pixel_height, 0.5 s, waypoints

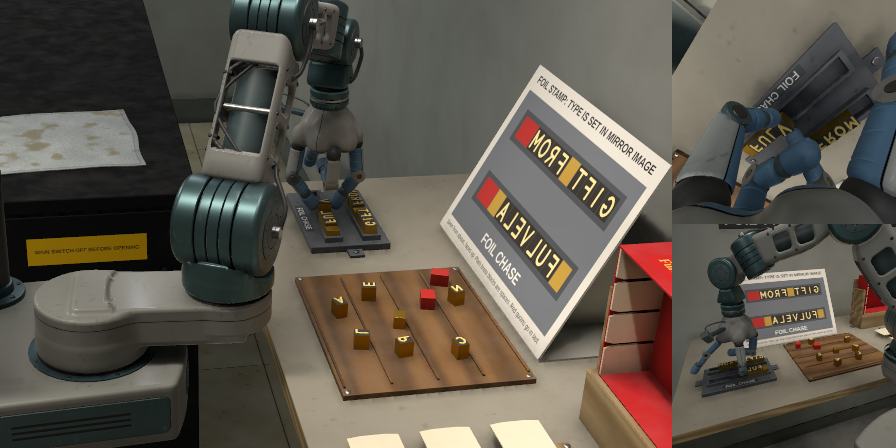R 15 717 1633, 0 100 0, 98 0 22, 16, tips 0 -18 157, 125 0 136, 0 16 158, 24 0 98. Base. Camera 758, 2 42 91, 100 -5 0

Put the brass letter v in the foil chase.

R324205031500500500485t500504498i501500499m500493496r500500500
